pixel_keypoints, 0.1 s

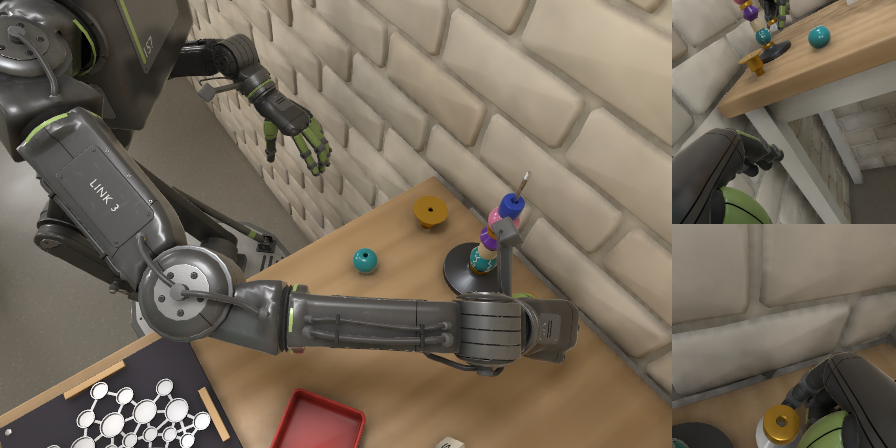R 264 118 656, 5 8 100, 99 13 -6, 21, tips 15 22 124, 15 72 125, 6 44 65, -10 42 58, -22 41 52. L -84 -120 918, 12 78 61, -82 -27 50, 96, tips 15 12 123, 21 -106 124, 4 -106 125, -13 -107 122, -28 -104 102. Base. Camera 1553, 1 -56 -83

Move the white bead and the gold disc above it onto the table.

R718645518674627514693630516t501507499i501495499m500500501r500500500l500500500 L445322500 B500500500
